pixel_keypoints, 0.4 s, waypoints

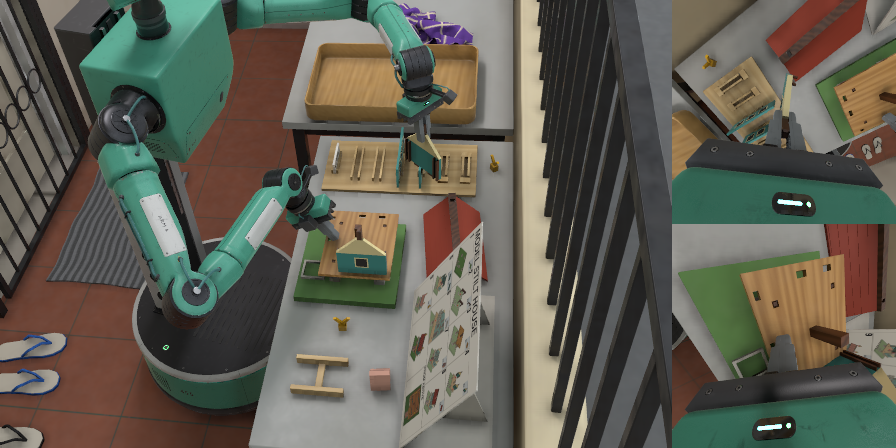R -6 26 2011, 57 57 59, 80 -23 -55, 0. L 216 -219 2020, 16 73 67, -76 52 -39, 7. Base. Camera 1595, -8 -67 -74

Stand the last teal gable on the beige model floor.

R469474501494518502501515502 L561325483565388484569381485 B500500500
